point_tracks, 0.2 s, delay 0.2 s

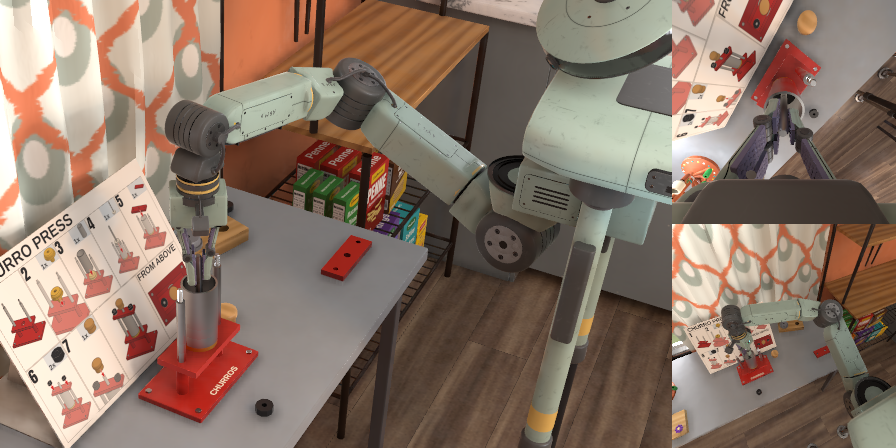R -214 69 1561, -6 83 55, 98 -4 17, 9. Base. Camera 1147, 7 -84 -55
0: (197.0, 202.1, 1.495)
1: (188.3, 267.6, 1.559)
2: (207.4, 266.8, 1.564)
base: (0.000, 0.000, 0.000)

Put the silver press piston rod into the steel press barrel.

0: (197.0, 201.7, 1.495)
1: (184.7, 267.4, 1.558)
2: (211.0, 266.3, 1.565)
